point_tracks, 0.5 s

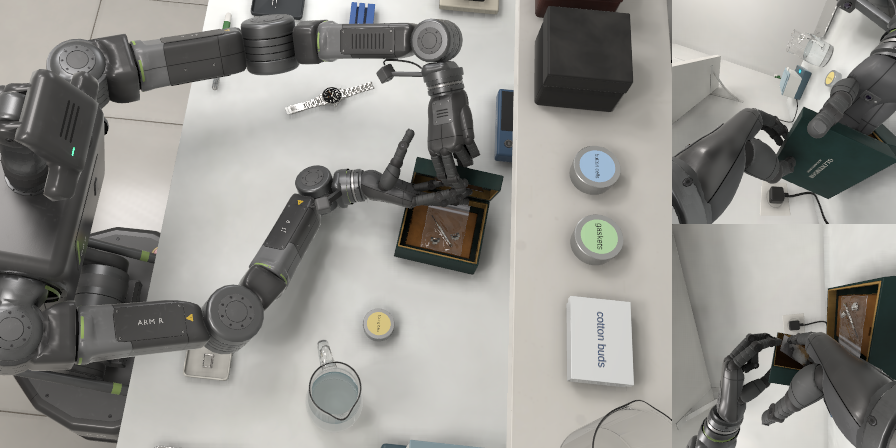R 167 -111 1363, 66 -65 -38, 73 68 9, 96, tips 14 -12 123, 22 119 118, 4 131 119, -18 145 97, -27 100 104. L 211 -90 1345, 45 65 61, 26 -75 61, 25, tips 15 -30 123, 24 -69 125, 6 -71 125, -10 -43 56, -22 -42 51. Camera 2124, 1 -39 -92
0: (384.7, 204.4, 1.409)
1: (408.0, 135.3, 1.357)
2: (456.2, 181.6, 1.368)
3: (0.014, -0.012, 0.123)
4: (0.022, 0.119, 0.118)
5: (0.004, 0.131, 0.119)
6: (-0.018, 0.145, 0.097)
7: (-0.027, 0.100, 0.104)
10: (432.7, 118.3, 1.272)
11: (461.2, 160.9, 1.359)
12: (456.9, 179.6, 1.331)
13: (0.015, -0.030, 0.123)
14: (0.024, -0.069, 0.125)
15: (0.006, -0.071, 0.125)
16: (-0.010, -0.043, 0.056)
17: (-0.022, -0.042, 0.051)

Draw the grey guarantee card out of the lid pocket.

0: (384.1, 206.0, 1.411)
1: (407.3, 137.0, 1.360)
2: (455.4, 183.3, 1.371)
4: (0.023, 0.119, 0.119)
6: (-0.017, 0.144, 0.097)
7: (-0.027, 0.100, 0.105)
10: (432.9, 120.2, 1.275)
11: (460.1, 165.7, 1.358)
12: (457.3, 178.1, 1.339)
13: (0.020, -0.038, 0.121)
14: (0.022, -0.060, 0.123)
15: (0.006, -0.069, 0.125)
16: (-0.011, -0.043, 0.056)
17: (-0.021, -0.041, 0.051)
